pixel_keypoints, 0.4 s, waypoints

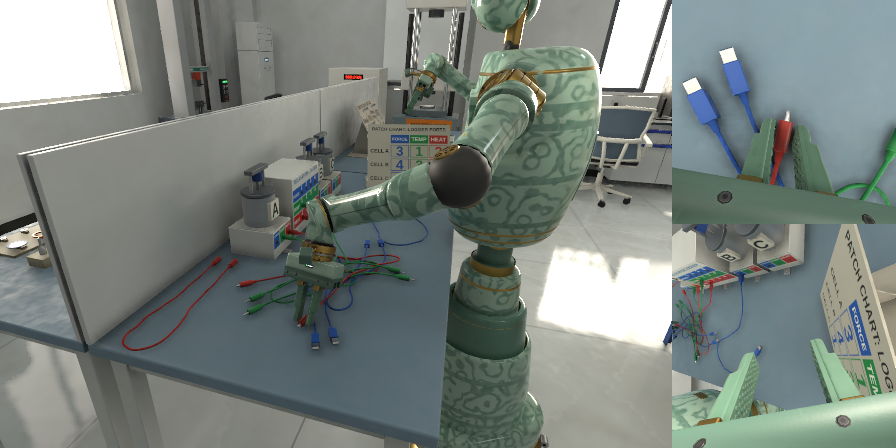R 288 -455 1512, -52 85 -8, 2 10 99, 50. L -64 187 780, -21 98 3, -88 -20 42, 19. Base. Camera 499, 1 -92 -40

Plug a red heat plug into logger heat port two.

R587289500 L481550501464634498473639508 B500500500
